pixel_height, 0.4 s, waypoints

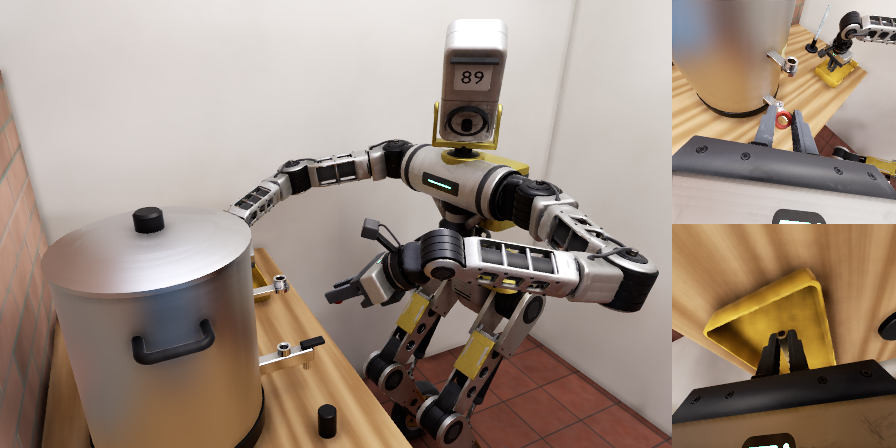R -275 655 1123, -8 94 33, -97 0 -23, 13. L 1 436 712, -74 55 39, 47 0 88, 22. Base. Camera 702, 0 40 92, 100 0 0

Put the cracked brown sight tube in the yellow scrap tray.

R235289022500501500496 L337291266500499500495 B499500500
